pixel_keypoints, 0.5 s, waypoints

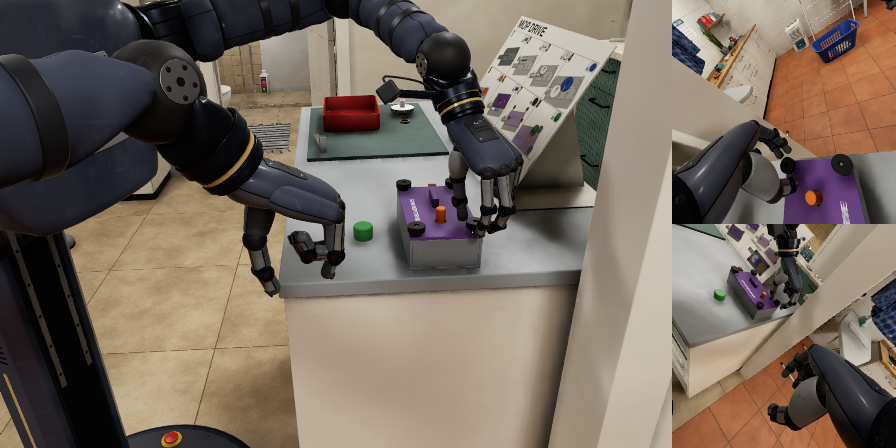R -34 49 528, 4 89 45, 90 -23 36, 27, tips 15 17 124, 15 75 125, 6 43 74, -10 41 66, -21 39 59. L 189 -7 736, 4 89 45, -45 -39 80, 33, tips 15 -23 124, 24 -71 126, 6 -71 125, -10 -41 65, -21 -40 59. Base. Camera 1286, -4 -89 -45

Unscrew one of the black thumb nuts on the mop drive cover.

R455400500444582501484564499t501500500i500500500m500500500l501499499 L644365501639479505635506497t500500500i500500500m500500501r500500500l500500500 B500500500
